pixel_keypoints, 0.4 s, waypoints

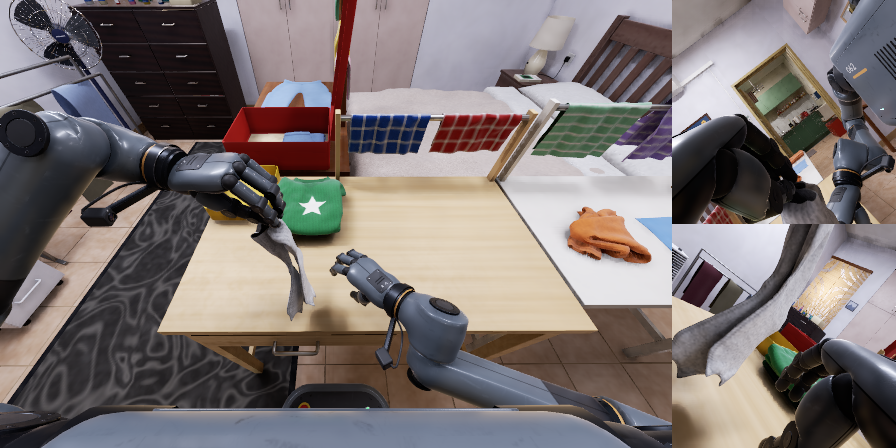R 24 133 528, -32 28 91, -56 -83 6, 50, tips 17 14 124, 27 80 125, 6 80 125, -16 80 121. L -102 -8 345, 63 57 53, -76 33 56, 0, tips 17 -47 120, 24 -58 125, 6 -57 125, -13 -50 121. Base. Head 0 50. Camera 1350, 0 -64 -77

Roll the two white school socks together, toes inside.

R533579500519605500500563500t500500500i500500500m500500500r500500500 L368421523437506515444500515t504476487i498521491m500511495r500500500 B500501500 E502500
